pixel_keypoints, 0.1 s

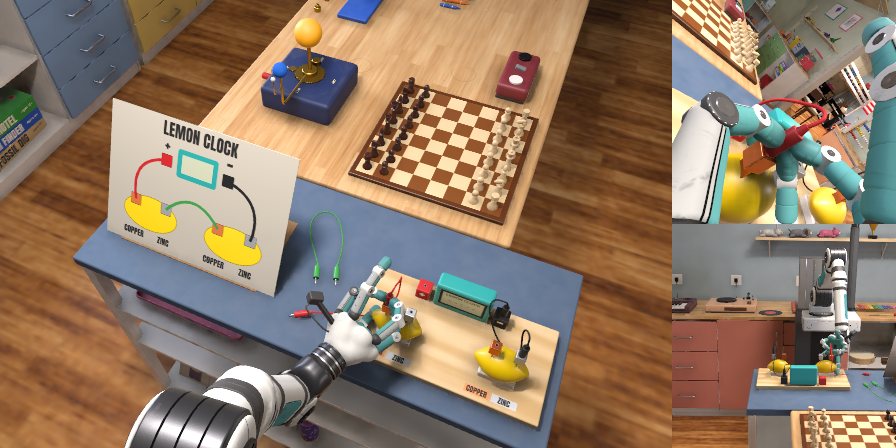R 101 135 1012, 69 -58 43, 72 58 -38, 8, tips 0 -13 132, 90 -29 145, 8 9 133, -4 10 132, -89 -30 145. Base. Camera 1008, 0 -61 -79

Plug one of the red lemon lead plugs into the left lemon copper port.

R510676499552605497559615500t500509494i505498497m493493493r502493494l494499497
